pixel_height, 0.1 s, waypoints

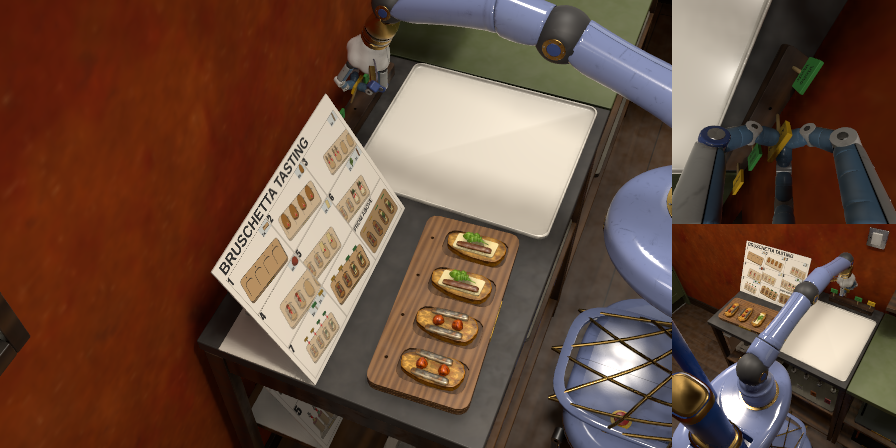R -49 1207 1319, -33 93 16, -84 -36 40, 4, tips 0 -14 133, 7 4 133, -6 3 133. Base. Camera 1309, -6 78 62, 100 7 0

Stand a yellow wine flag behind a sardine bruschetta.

R356085114500500500496t500507496i490495492m510495492 B500500500
